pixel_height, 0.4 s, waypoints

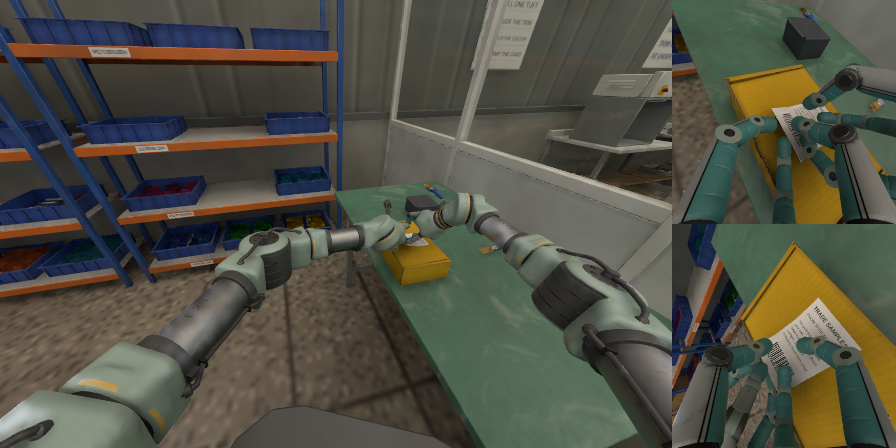R 255 448 640, -32 73 61, 34 68 -65, 33, tips 0 -24 146, 21 13 147, -21 13 147. L 204 449 631, 40 55 74, 78 -63 5, 20, tips 0 18 147, 15 -9 146, -15 -9 147. Base. Camera 561, 0 54 84, 100 0 0

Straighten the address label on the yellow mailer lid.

R406236096500500500499t500500500i500500500m500499500 L393234111500500500501t500500500i500500500m500500500 B500500500
